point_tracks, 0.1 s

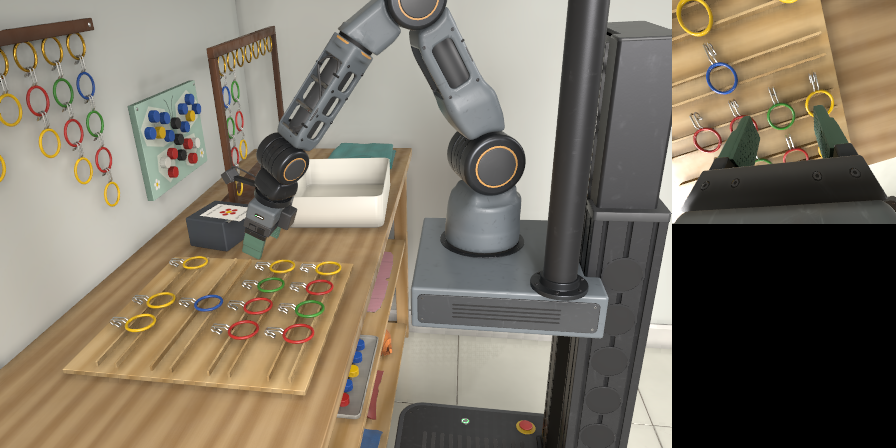R -144 30 1097, -27 77 58, 34 -49 80, 67. Base. Camera 580, -7 -91 -40
0: (273.8, 188.8, 1.028)
1: (250.6, 250.3, 1.062)
2: (270.6, 227.2, 1.132)
base: (0.000, 0.000, 0.000)

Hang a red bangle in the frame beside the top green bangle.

0: (275.8, 202.6, 0.986)
1: (248.1, 265.9, 1.015)
2: (267.4, 241.9, 1.088)
